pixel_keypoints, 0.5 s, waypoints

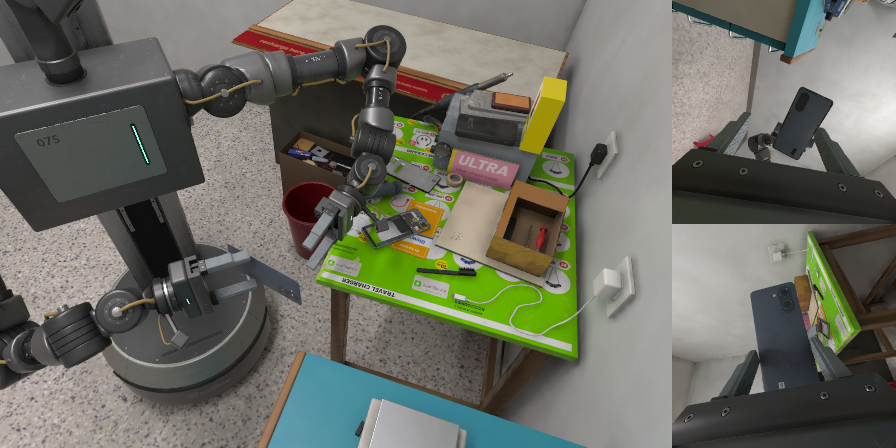R -160 86 778, 93 -27 25, 0 69 72, 72. L -47 57 838, -53 76 -38, 0 -45 -89, 88. Camera 818, 1 -65 -76

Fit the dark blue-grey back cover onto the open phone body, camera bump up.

R359653381414561460427623428 L533433515519518565513513576
